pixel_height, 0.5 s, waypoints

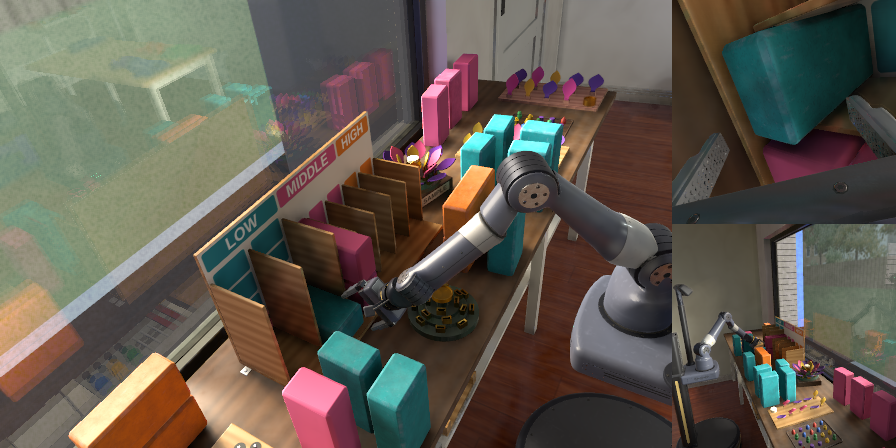R -87 977 917, -62 68 39, -56 -73 38, 105. Base. Camera 1094, -9 60 80, 99 16 0

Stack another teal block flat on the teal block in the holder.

R422262182474480491500 B500500500
